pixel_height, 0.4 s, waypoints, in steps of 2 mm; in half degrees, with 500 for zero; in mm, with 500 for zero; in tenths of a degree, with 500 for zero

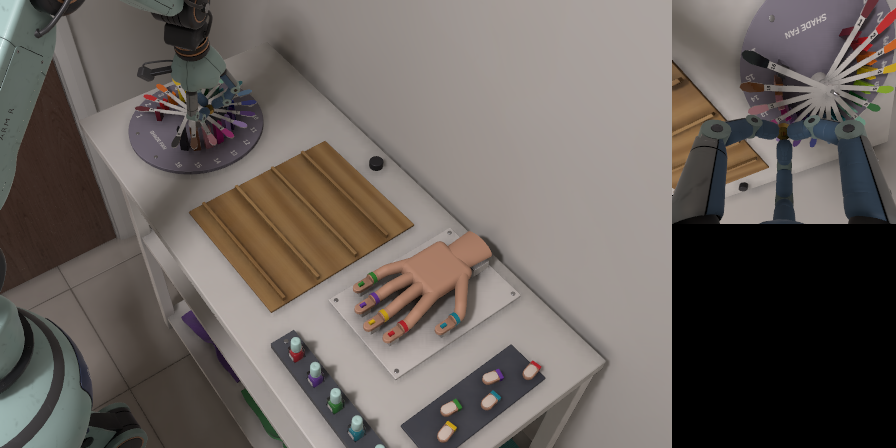R -232 925 1043, 4 99 12, 29 -13 95, 12, tips 0 -15 133, 11 6 132, -12 7 132. Base. Camera 1829, 0 77 64, 100 0 0

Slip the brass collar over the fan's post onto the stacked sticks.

R208107452500500500488t500502499i496499497m503497498 B501545500
